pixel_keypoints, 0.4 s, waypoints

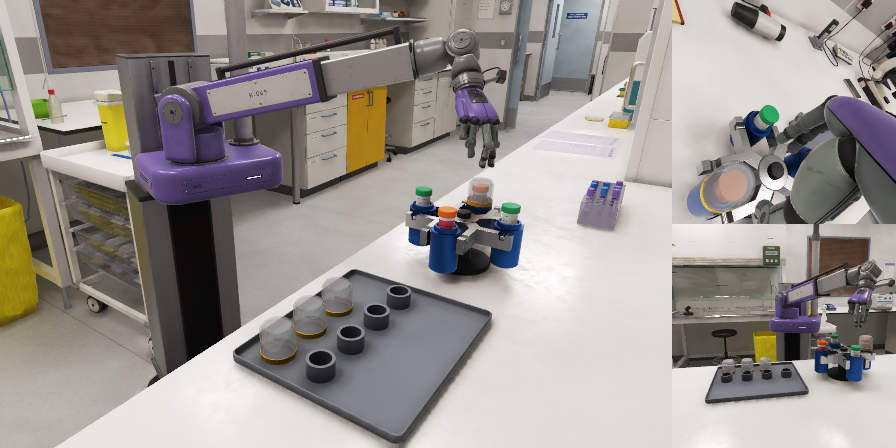R 293 -138 997, -1 93 37, 14 37 -92, 59, tips 13 10 122, 24 84 123, 6 83 123, -8 29 67, -17 30 59. Base. Camera 454, 0 -93 -37

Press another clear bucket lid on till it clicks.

R596346407583432418599452406t502500500i500501500m500502500r499503510l500502510 B500500500
